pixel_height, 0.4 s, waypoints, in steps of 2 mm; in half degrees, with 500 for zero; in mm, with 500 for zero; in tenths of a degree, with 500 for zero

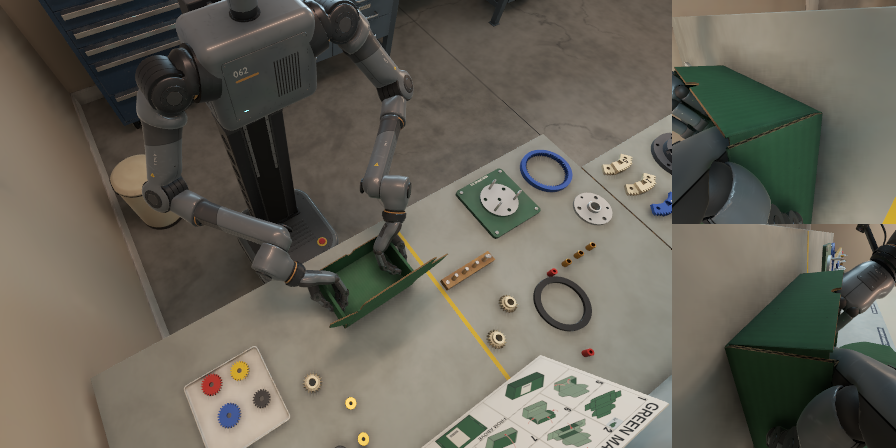R 10 994 285, 39 62 -68, 86 2 51, 4, tips 19 39 121, 25 59 124, 6 59 122, -14 60 121. L 198 999 408, 56 57 -60, 82 -32 47, 14, tips 17 -33 123, 25 -63 124, 6 -63 124, -14 -60 121. Base. Camera 1892, 1 88 47, 100 -2 0

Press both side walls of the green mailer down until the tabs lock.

R334306445493493511496t509527486i499489496m500487492r500495498 L398264447494496511486t505465484i499518493m500510496r500499500 B500500500
